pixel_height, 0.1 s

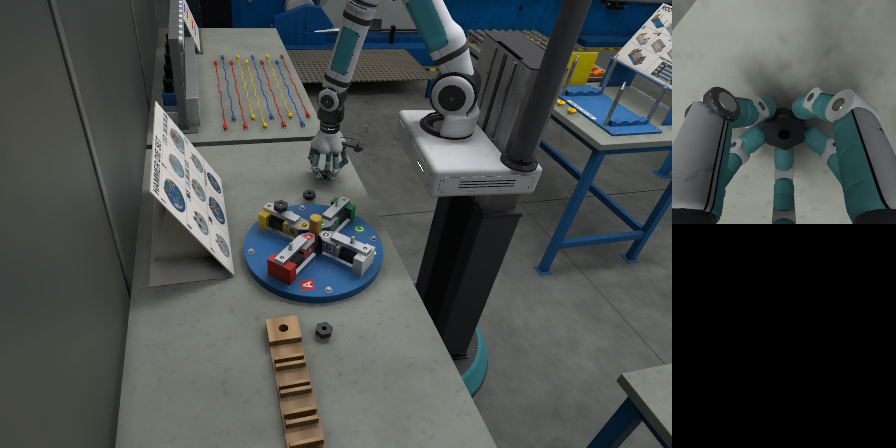R 33 814 1283, 0 100 0, -98 0 -20, 34, tips 0 -25 147, 24 -8 147, 15 20 147, -15 20 147, -23 -7 147. Base. Camera 835, 5 62 78, 100 -8 0

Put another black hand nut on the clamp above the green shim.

R325171021500500500483t500514494i482506491m488483490r512483489l517505490
